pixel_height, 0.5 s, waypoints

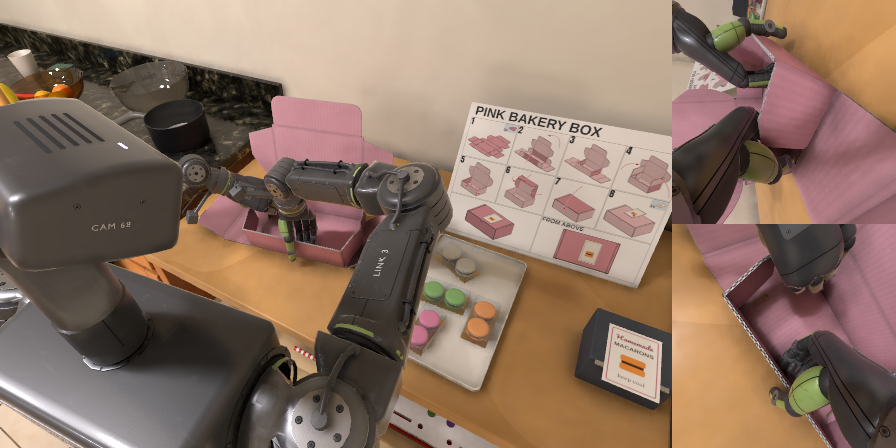R -144 689 628, 0 90 -43, -1 43 90, 28, tips 16 28 124, 20 71 125, 4 71 125, -13 69 122, -28 71 110. L -214 685 778, 26 81 53, -89 -1 45, 0, tips 16 -42 122, 19 -55 125, 4 -53 124, -13 -51 122, -27 -52 109. Base. Camera 714, -5 69 72, 100 7 0

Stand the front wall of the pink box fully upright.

R293251021500500500487t500510498i500495500m500496499r500498500l501497500 L269211023509498496500t502481492i500515493m501507497r501504498l500500500 B500500500
